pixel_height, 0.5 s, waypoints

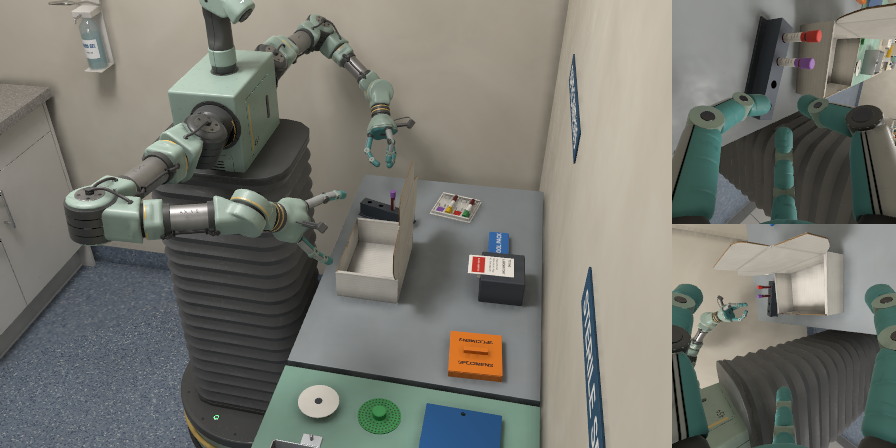R -71 851 1201, 52 57 63, -61 77 -19, 142, tips 0 -82 147, 71 41 147, -71 41 147. L 108 1053 1806, 4 61 -79, 40 -74 -55, 30, tips 0 23 147, 20 -11 147, -20 -12 146. Base. Camera 1191, -2 58 82, 100 4 0

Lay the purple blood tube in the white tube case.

R318223340t500500500i500500500 L391173124482467557499i500500500m500500500 B500500500
